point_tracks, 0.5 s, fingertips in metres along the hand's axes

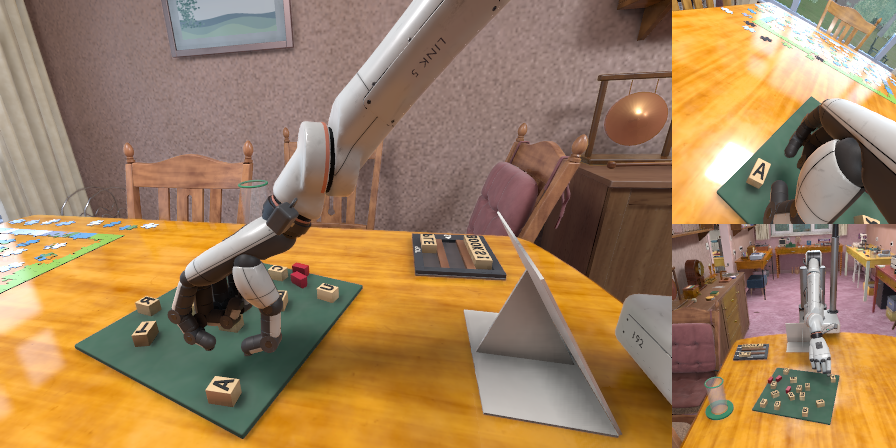R -145 175 449, 1 98 17, -98 -3 20, 22, tips 24 36 155, 24 97 156, 8 62 105, -14 57 94, -30 56 85. Base. Camera 376, -4 -94 -35
0: (223.3, 266.5, 0.428)
1: (243.3, 352.2, 0.444)
2: (215.4, 349.0, 0.453)
3 thumb: (0.024, 0.036, 0.155)
4 index: (0.024, 0.097, 0.156)
5 middle: (0.008, 0.062, 0.105)
6 ring: (-0.014, 0.057, 0.094)
7 little: (-0.030, 0.056, 0.085)
base: (0.000, 0.000, 0.000)

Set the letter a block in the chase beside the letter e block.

0: (215.1, 294.9, 0.412)
1: (236.3, 382.4, 0.429)
2: (207.4, 378.6, 0.437)
4 index: (0.023, 0.097, 0.157)
5 middle: (0.008, 0.062, 0.106)
6 ring: (-0.014, 0.057, 0.093)
